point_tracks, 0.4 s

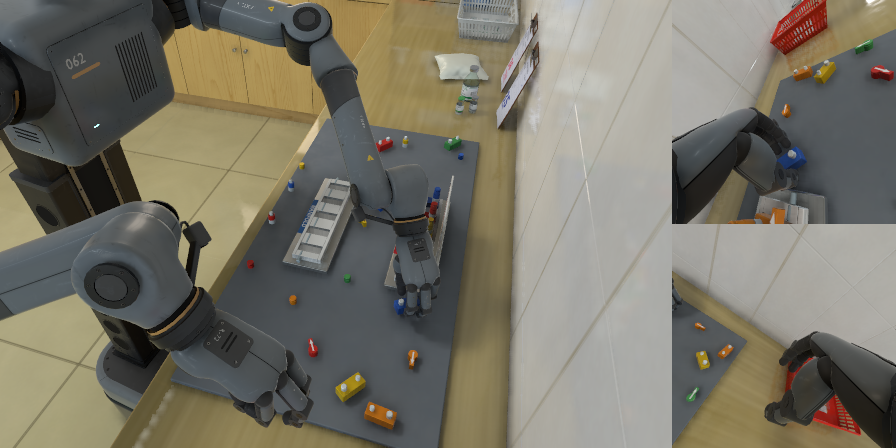R -83 193 527, 0 73 69, 93 26 -27, 60, tips 17 9 123, 27 85 125, 6 85 125, -13 40 66. L 137 144 888, 0 73 69, -29 -66 70, 33, tips 17 -22 123, 26 -71 124, 6 -72 124, -13 -40 67. Base. Camera 755, 0 -72 -69
0: (249.0, 333.4, 0.445)
1: (231.5, 380.4, 0.538)
2: (293.8, 405.6, 0.516)
3: (0.017, 0.009, 0.123)
4: (0.027, 0.085, 0.125)
5: (0.006, 0.085, 0.125)
6: (-0.013, 0.040, 0.066)
10: (413.8, 255.9, 0.806)
11: (400.9, 287.9, 0.906)
12: (411.8, 309.2, 0.870)
13: (0.017, -0.022, 0.123)
14: (0.026, -0.071, 0.124)
15: (0.006, -0.072, 0.124)
16: (-0.013, -0.040, 0.067)
base: (0.000, 0.000, 0.000)

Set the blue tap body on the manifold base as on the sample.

0: (249.0, 333.3, 0.445)
1: (231.6, 380.4, 0.538)
2: (293.7, 405.4, 0.516)
3: (0.017, 0.008, 0.123)
10: (414.0, 257.3, 0.808)
11: (402.5, 291.5, 0.904)
12: (410.9, 307.9, 0.876)
13: (0.017, -0.028, 0.123)
14: (0.025, -0.065, 0.124)
15: (0.006, -0.065, 0.124)
